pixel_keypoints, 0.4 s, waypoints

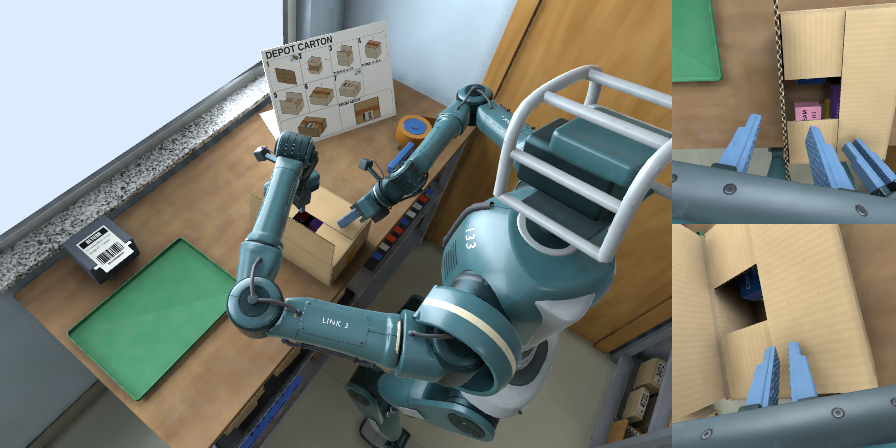R 22 -7 1119, -66 46 60, 47 -37 80, 12. L -102 -26 1008, -13 54 83, 77 -48 42, 47. Base. Camera 1038, 9 -56 -82

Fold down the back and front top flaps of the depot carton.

R542459503504499500512490505 L464434542471472536450491540 B500500500
